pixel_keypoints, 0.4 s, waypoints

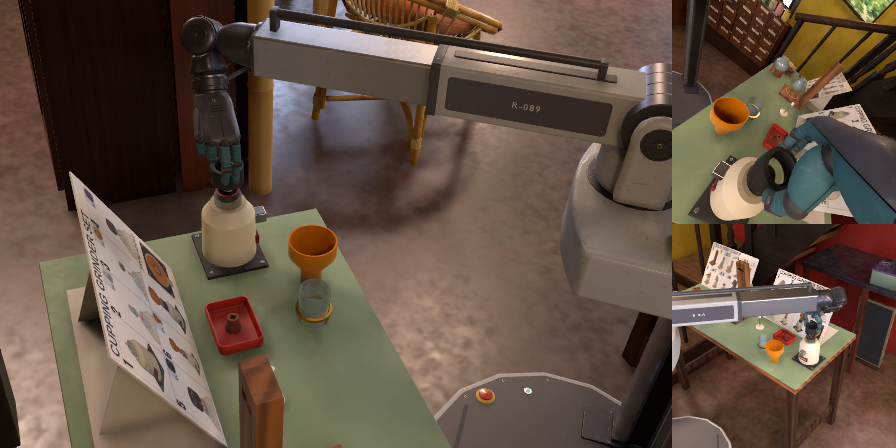R -196 -103 1545, -6 76 64, 27 63 -72, 52, tips 16 13 122, 24 80 123, 6 80 123, -8 29 64, -17 32 56. Camera 1132, 6 -76 -64

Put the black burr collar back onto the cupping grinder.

R389337504388406501394435508t501521495i498485498m500489498r500500498l501500501
